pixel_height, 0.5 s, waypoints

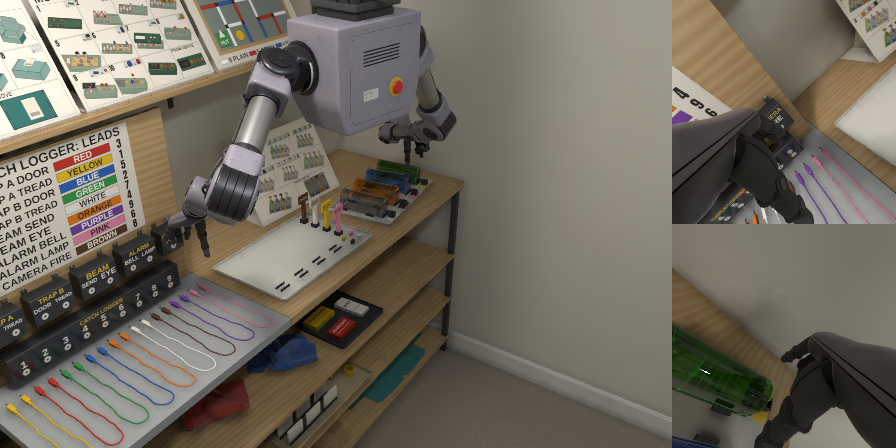R 288 946 2206, 16 98 -9, 64 -3 76, 69, tips 15 -12 123, 25 101 126, 5 44 74, -11 40 67, -27 37 60. L -403 856 1440, 0 100 0, 69 0 -73, 96, tips 15 12 123, 26 -105 124, 5 -106 125, -16 -106 122, -40 -102 103. Base. Camera 1060, -1 49 87, 100 2 0

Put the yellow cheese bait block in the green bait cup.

R410161116497472499480t500517501i499491500m500500500r500500500l500500500 L194244204 B500500500
